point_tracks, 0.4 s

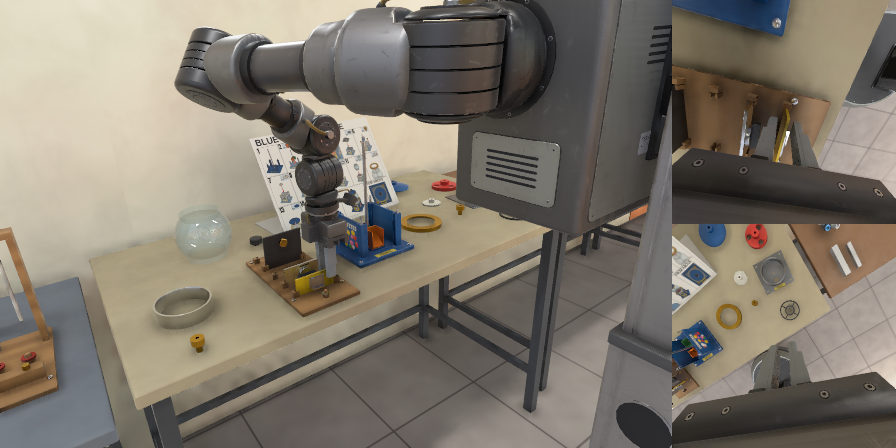R 481 -354 1092, 3 83 56, 97 -16 18, 14. L -19 96 963, 7 93 37, 55 28 -79, 20. Base. Camera 497, -7 -92 -37
0: (544.4, 24.3, 1.025)
1: (526.7, 78.1, 1.089)
2: (539.1, 76.8, 1.095)
10: (321.7, 215.4, 0.918)
11: (331.3, 271.0, 0.947)
12: (321.3, 264.4, 0.979)
base: (0.000, 0.000, 0.000)

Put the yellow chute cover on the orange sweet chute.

0: (544.4, 24.3, 1.025)
1: (526.7, 78.2, 1.089)
2: (539.1, 76.8, 1.095)
10: (321.7, 215.5, 0.919)
11: (328.7, 269.4, 0.955)
12: (323.7, 266.1, 0.971)
